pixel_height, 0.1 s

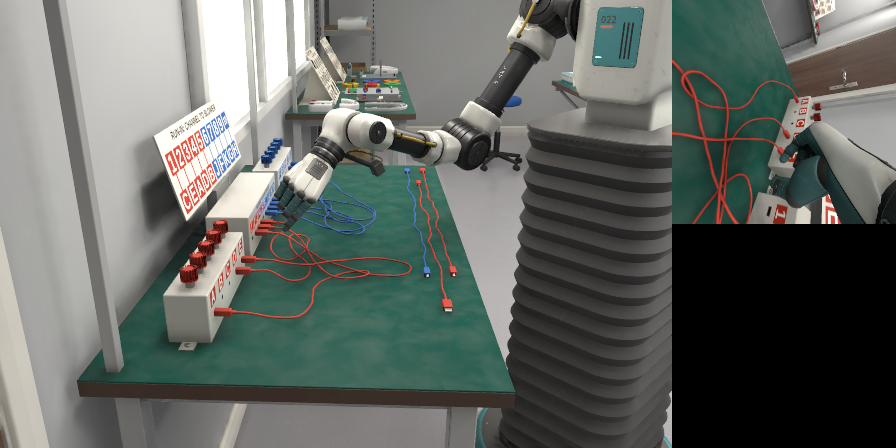R -97 415 1123, -53 84 10, -19 0 -98, 12, tips 15 28 124, 15 65 125, 6 44 73, -10 40 66, -21 40 59. Base. Camera 507, 0 35 94, 100 1 0

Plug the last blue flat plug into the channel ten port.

R307215092501520499501t500500500i500500500m500499500r500499500l501499501 B500500500
